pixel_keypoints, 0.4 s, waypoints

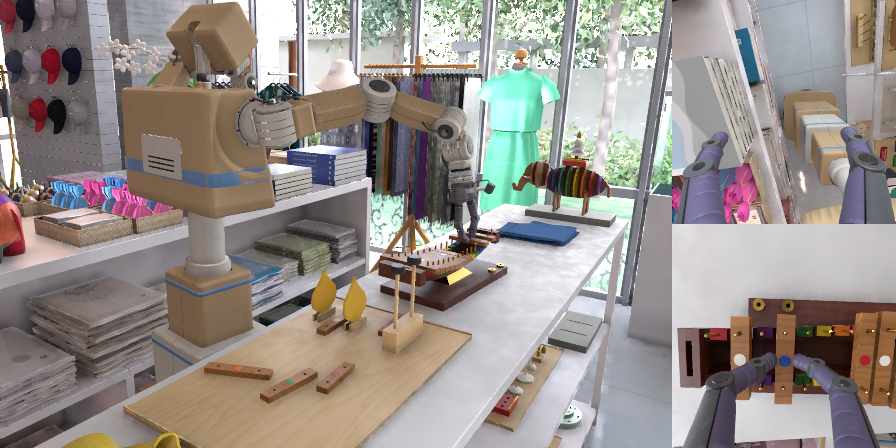R 353 33 1462, 15 98 12, -65 19 -73, 16, tips 0 -16 145, 0 17 146. L -309 -242 1882, -1 97 25, 73 18 -66, 126, tips 0 75 146, 0 -74 147. Base. Camera 498, 1 -97 -25

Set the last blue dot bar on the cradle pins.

R625456502632521498628523505t500507497i500489496 L409340500 B500500500
